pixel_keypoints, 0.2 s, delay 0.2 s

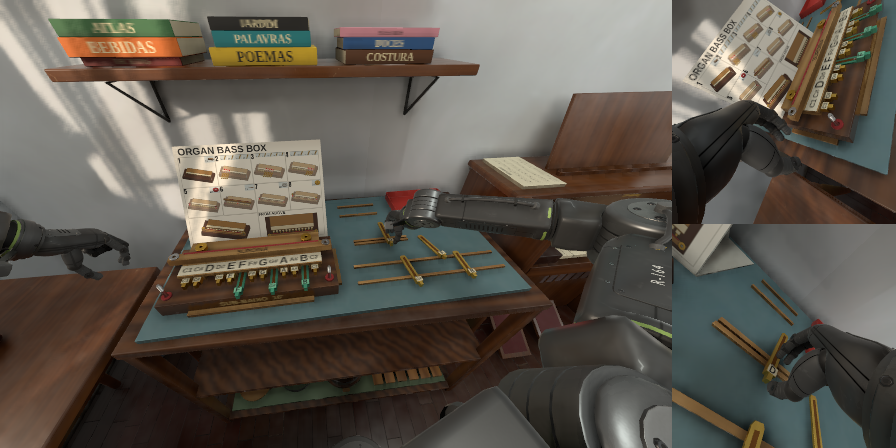R 170 34 673, 0 74 67, -15 -67 73, 32, tips 12 17 104, 20 62 106, 5 62 105, -8 33 56, -18 32 50. L -468 89 464, 0 76 64, -49 56 -67, 32, tips 12 -17 104, 20 -62 105, 5 -61 105, -8 -34 55, -18 -32 50. Base. Head -24 40. Camera 520, 0 -76 -64

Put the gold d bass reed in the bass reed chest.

R561480527556531534552519514t500510500i500493500m500490500r500500500l500500500 L230497499262574504287551495t500500500m500501500r500500500l501500500 B500500500 E501500
